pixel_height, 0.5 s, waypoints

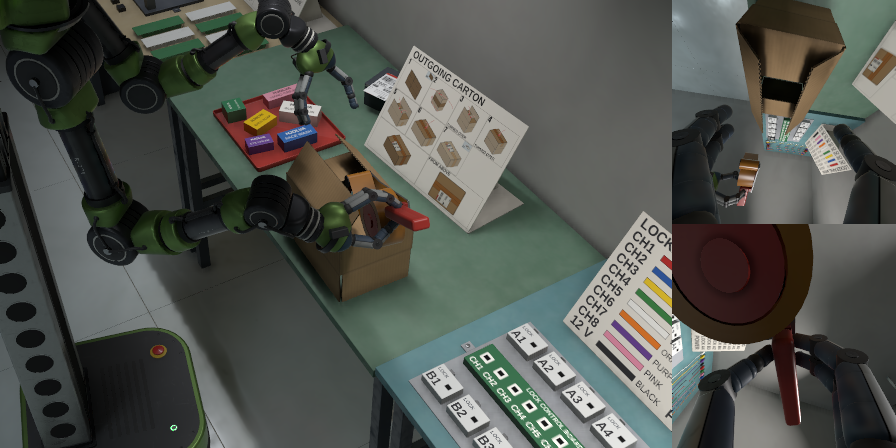R 116 1091 1172, 94 1 35, -16 -88 45, 15, tips 0 -16 144, 12 16 145, -12 16 146. L -1 1163 1580, 26 83 -50, 85 5 53, 111, tips 0 65 145, 12 -64 147, -12 -64 147. Base. Camera 1513, 1 69 72, 100 -1 0

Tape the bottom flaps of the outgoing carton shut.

R426254313493485492485t500528485i500477489m500474487 L328125314500506500501t500500501i500500500m500500500
